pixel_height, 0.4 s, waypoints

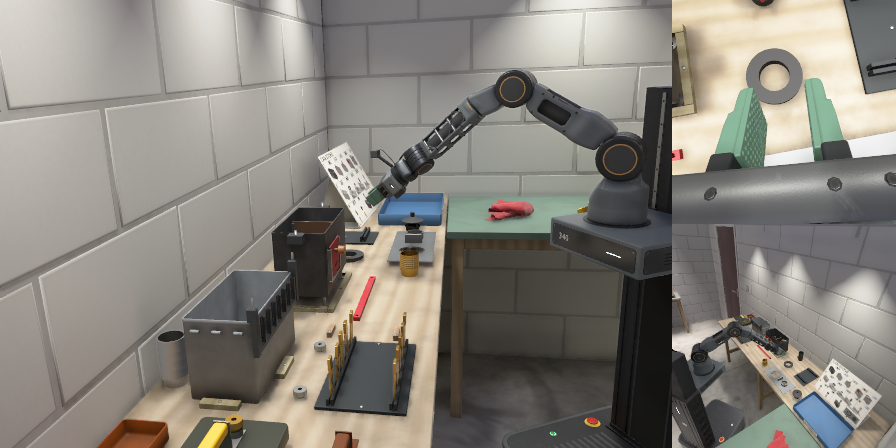R 100 392 1770, -71 64 28, 26 -13 96, 32. Base. Camera 594, -1 26 97, 100 4 0

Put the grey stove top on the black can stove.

R403206147489495490500 B500500500
